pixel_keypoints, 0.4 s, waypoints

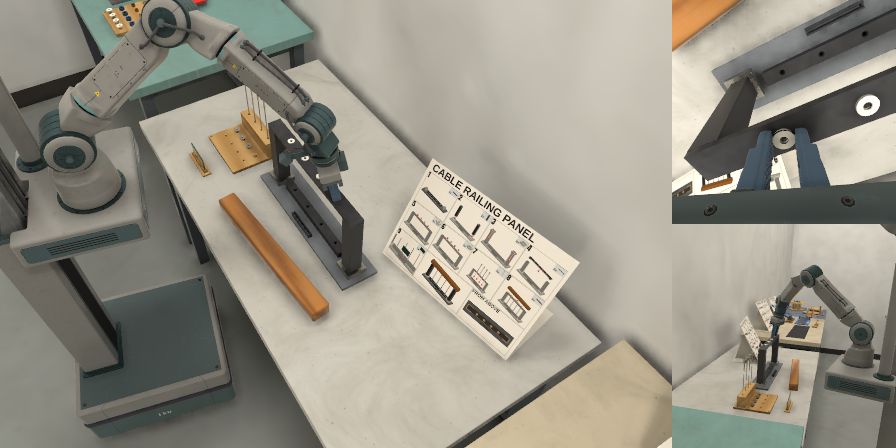R -3 -78 1339, 18 60 78, -19 -76 62, 20. Base. Camera 1220, 0 -63 -77

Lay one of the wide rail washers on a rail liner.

R488401500501464496495439504 B500500500
